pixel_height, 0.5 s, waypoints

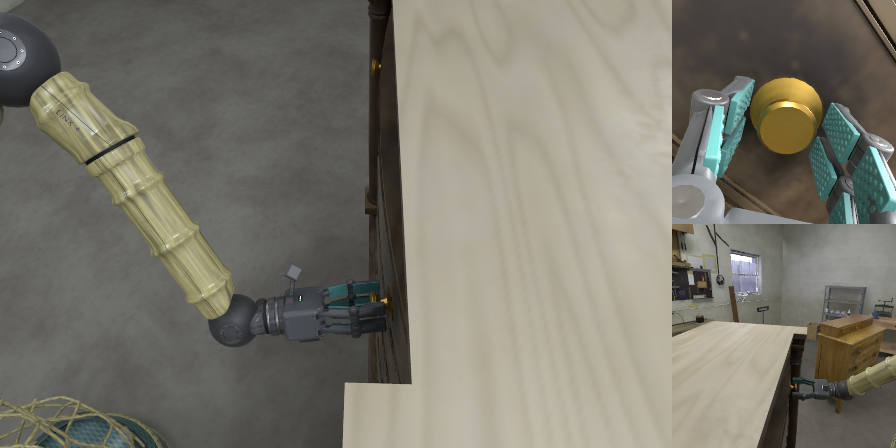R 17 691 335, 100 -1 9, 7 -51 -86, 57. Camera 772, -5 81 59, 100 6 0

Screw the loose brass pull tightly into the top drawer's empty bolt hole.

R372306079374502489492
